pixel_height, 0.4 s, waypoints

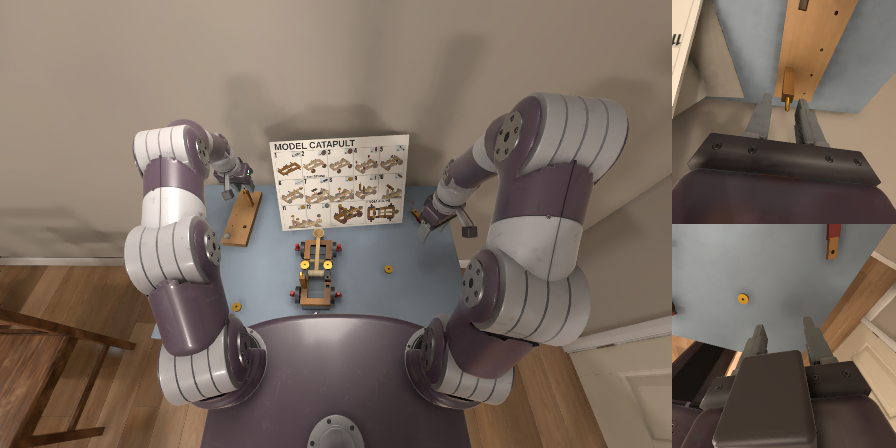R 260 636 381, -1 100 0, 85 1 52, 53. L -301 688 581, 3 97 24, -100 1 9, 34. Base. Head 0 57. Camera 808, 0 84 54, 100 0 0

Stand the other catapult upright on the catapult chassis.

R430230172 L246194083502501501500 B500500500
